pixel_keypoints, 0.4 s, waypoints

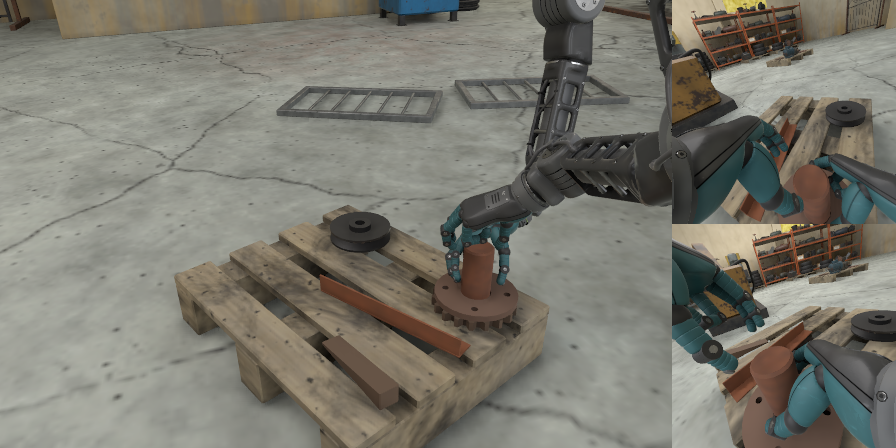R 268 98 1037, -14 94 -30, -96 -6 25, 64, tips 15 7 124, 24 86 126, 6 86 125, -10 40 64. L 245 30 967, 3 67 74, 100 4 -7, 66, tips 15 -5 124, 24 -86 125, 6 -87 125, -10 -41 64. Base. Camera 780, -4 -88 -48

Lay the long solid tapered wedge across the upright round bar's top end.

R642490517661577505618571502t500501500i500499500m500499500r500501501 L623454486639554450596531486t501499500i500500500m499500500r500500500 B500500500
